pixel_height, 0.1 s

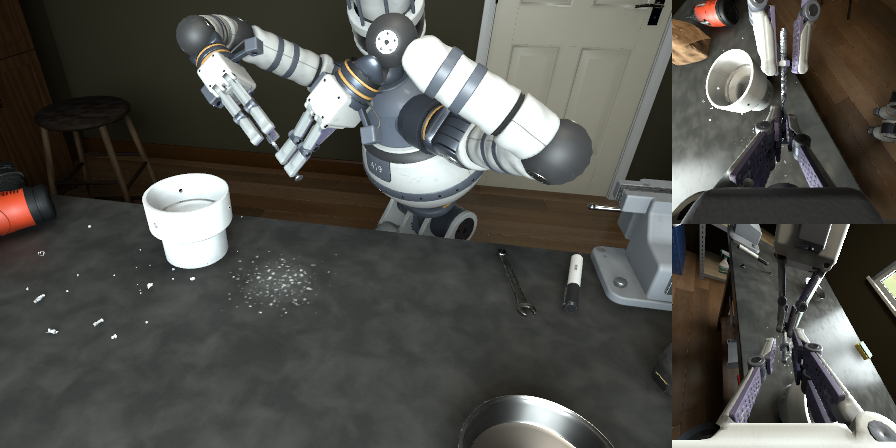R -118 291 735, 56 50 -66, -40 -53 -74, 20. L -67 319 683, -61 79 8, 56 36 74, 5. Camera 460, 0 54 84, 100 0 0

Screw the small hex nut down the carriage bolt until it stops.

R263129169464468542500 L292159141500500500495
